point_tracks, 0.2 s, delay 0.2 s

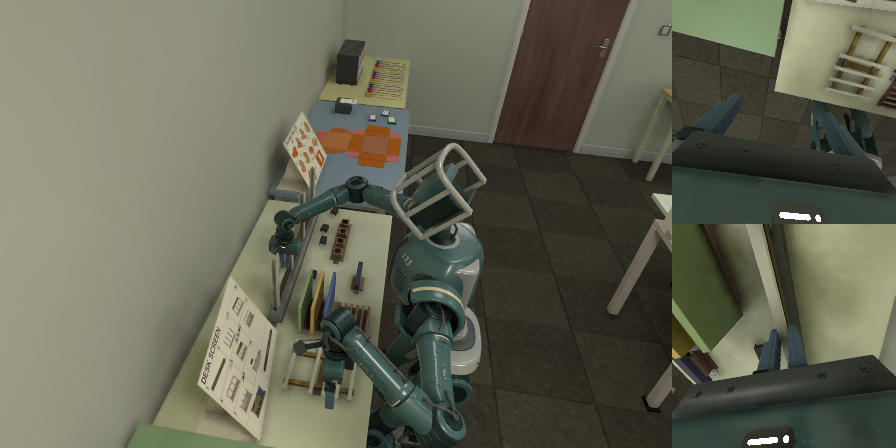R -195 157 1824, -5 81 59, -99 -13 10, 11. L -6 388 1158, -5 81 58, 16 -57 81, 110. Base. Camera 1342, 5 -81 -58
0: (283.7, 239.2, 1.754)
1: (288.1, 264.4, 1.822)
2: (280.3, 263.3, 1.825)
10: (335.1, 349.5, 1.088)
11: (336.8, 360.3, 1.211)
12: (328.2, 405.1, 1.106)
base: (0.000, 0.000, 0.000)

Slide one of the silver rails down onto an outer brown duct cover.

0: (283.8, 242.5, 1.763)
1: (286.7, 267.3, 1.832)
2: (281.7, 266.5, 1.834)
10: (335.2, 349.5, 1.088)
11: (336.8, 360.3, 1.211)
12: (328.2, 405.1, 1.106)
